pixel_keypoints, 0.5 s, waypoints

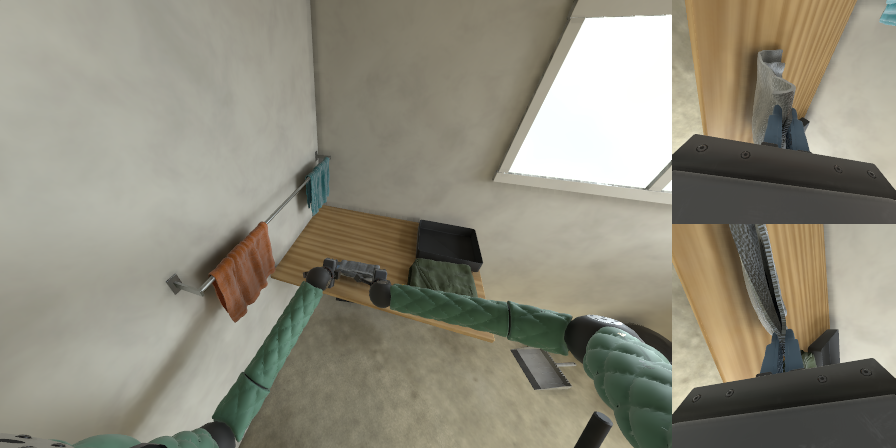R 171 227 963, 7 -5 100, 14 -99 -6, 5. L 2 198 1000, 31 0 95, 15 -99 -5, 7. Base. Head 9 37. Camera 1705, 0 -79 -61

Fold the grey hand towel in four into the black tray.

R552548458545549461545545464 L497537445504536454504541451 B500500500
